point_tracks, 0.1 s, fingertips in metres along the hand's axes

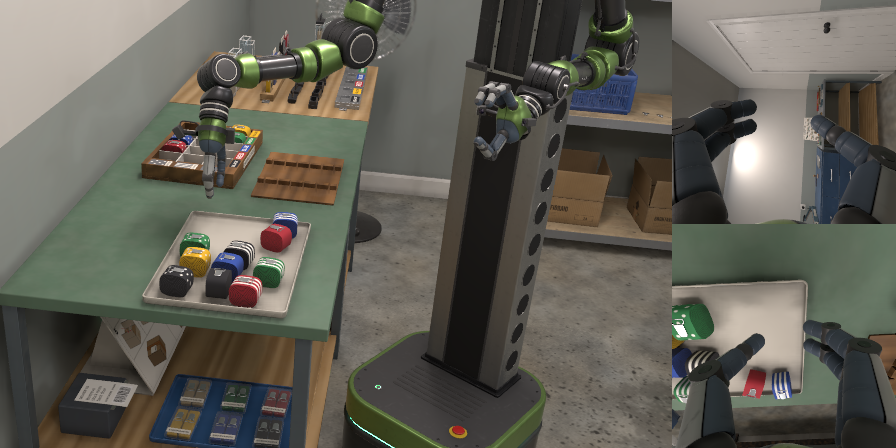R -266 -84 1816, -7 89 46, 5 -45 89, 42, tips 0 -30 145, 12 29 146, -12 29 147. L 265 -188 1549, -67 13 -73, -9 96 26, 55, tips 0 37 135, 12 -35 135, -12 -36 136. Base. Camera 845, 7 -89 -44
0: (211.6, 131.9, 1.762)
1: (208.7, 190.1, 1.789)
2: (213.8, 178.1, 1.844)
3 thumb: (0.000, -0.030, 0.145)
4 index: (0.012, 0.029, 0.146)
5 middle: (-0.012, 0.029, 0.147)
10: (513.1, 118.3, 1.637)
11: (476.4, 141.0, 1.559)
12: (482.1, 100.2, 1.540)
13 thumb: (0.000, 0.037, 0.135)
14 index: (0.012, -0.035, 0.135)
15 middle: (-0.012, -0.036, 0.136)
base: (0.000, 0.000, 0.000)

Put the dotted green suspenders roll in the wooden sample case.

0: (211.6, 135.5, 1.753)
1: (208.5, 194.0, 1.780)
2: (213.7, 182.0, 1.835)
10: (513.2, 118.2, 1.637)
11: (476.5, 140.8, 1.559)
12: (482.2, 100.2, 1.540)
13 thumb: (0.000, 0.037, 0.134)
14 index: (0.012, -0.036, 0.136)
